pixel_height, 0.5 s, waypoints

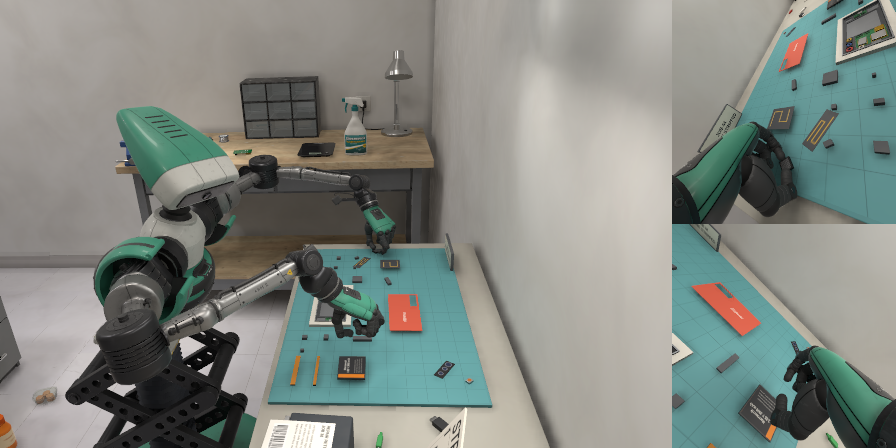R 20 668 924, 0 100 -1, 99 0 12, 10, tips 18 30 106, 18 65 108, 6 43 74, -10 40 66, -21 39 60. L 97 742 1460, 0 100 0, -57 0 82, 6, tips 18 -31 107, 18 -61 109, 6 -44 66, -9 -40 58, -21 -40 53. Base. Camera 752, -2 40 92, 100 4 0

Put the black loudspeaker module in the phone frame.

R358337084500500500499t500500500i500500500m499500500r500501499l500500500 L369250045500512500494t500495497i501507496m500499497r499498498l500499498 B500500500
